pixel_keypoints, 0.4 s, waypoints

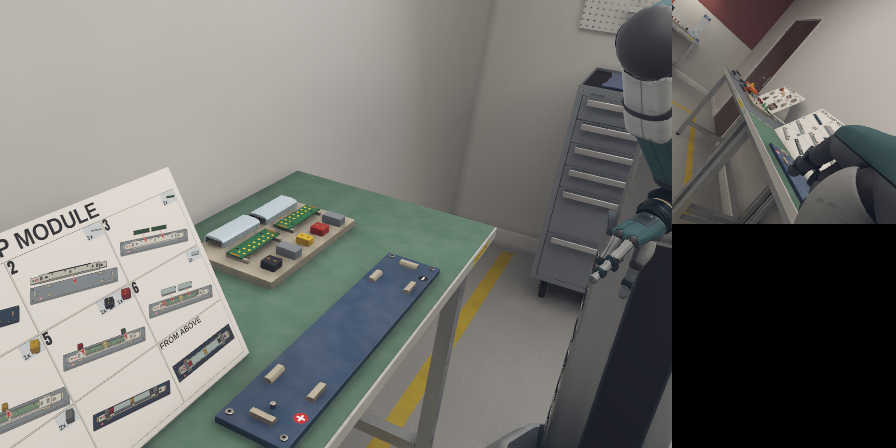R 447 99 1044, -44 89 9, -70 -28 -66, 72, tips 15 -12 123, 16 105 124, 6 44 74. Base. Camera 606, 9 -90 -43

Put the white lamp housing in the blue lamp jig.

R805491500781597500758579501t500500500i500500500m500500500 B512500484
